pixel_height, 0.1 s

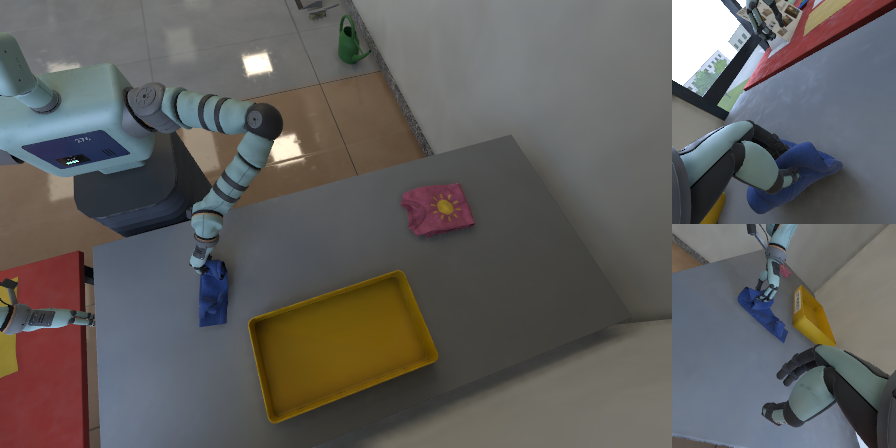R -626 865 84, 1 100 0, 100 -1 -3, 34, tips 12 16 104, 18 62 105, 4 63 105. L -357 942 259, 0 100 4, 40 -3 92, 7, tips 13 -29 104, 18 -49 105, 3 -49 105. Base. Camera 998, 4 92 39, 100 -4 0

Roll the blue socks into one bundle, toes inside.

R080318133500500500501t500500500i500499500m500500500 L204264063513491495493t502485495i499510496m500505498 B500500500
